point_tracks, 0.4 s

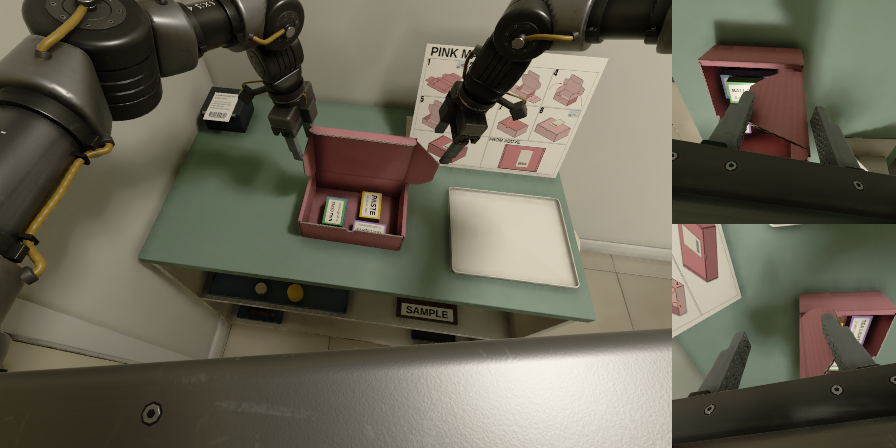R 234 -176 705, -14 40 91, 0 92 -40, 72. L -70 -177 713, 15 51 85, 34 -83 44, 58. Base. Camera 730, 0 -49 -87
0: (471.0, 101.8, 0.596)
1: (439.7, 125.6, 0.724)
2: (445.2, 160.0, 0.687)
10: (288.4, 97.0, 0.611)
11: (309.8, 130.5, 0.730)
12: (296.3, 155.8, 0.696)
base: (0.000, 0.000, 0.000)

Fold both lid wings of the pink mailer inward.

0: (456.2, 109.3, 0.588)
1: (427.1, 132.5, 0.715)
2: (432.3, 167.6, 0.677)
10: (288.5, 97.1, 0.610)
11: (309.9, 130.6, 0.729)
12: (296.4, 156.0, 0.694)
